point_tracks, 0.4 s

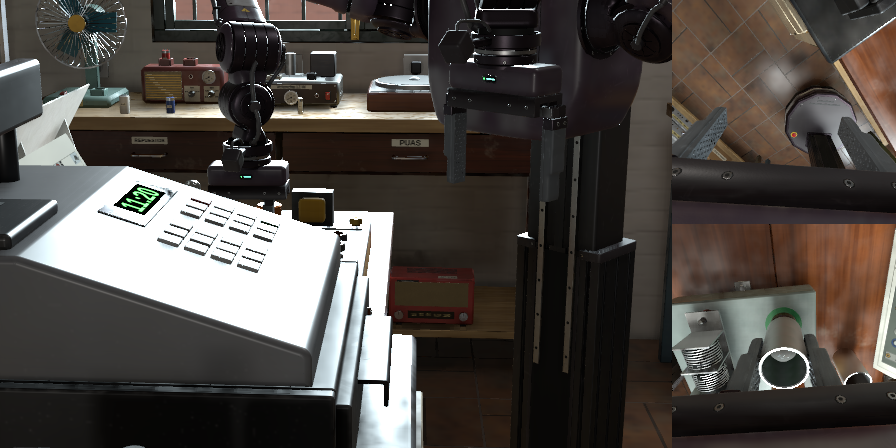R -123 30 1593, 1 97 26, -100 -1 8, 39. L 171 -46 1138, 1 97 25, -69 -18 70, 110. Base. Camera 561, 0 -97 -26
0: (247.3, 162.9, 1.562)
1: (270.2, 244.1, 1.590)
2: (230.1, 243.8, 1.595)
10: (504.0, 62.4, 1.107)
11: (452.0, 169.5, 1.183)
12: (552.1, 188.6, 1.092)
base: (0.000, 0.000, 0.000)

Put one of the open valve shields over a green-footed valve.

0: (247.6, 166.6, 1.563)
1: (266.4, 247.6, 1.592)
2: (234.2, 247.3, 1.596)
10: (504.1, 62.5, 1.107)
11: (452.0, 169.5, 1.183)
12: (552.0, 188.8, 1.092)
base: (0.000, 0.000, 0.001)
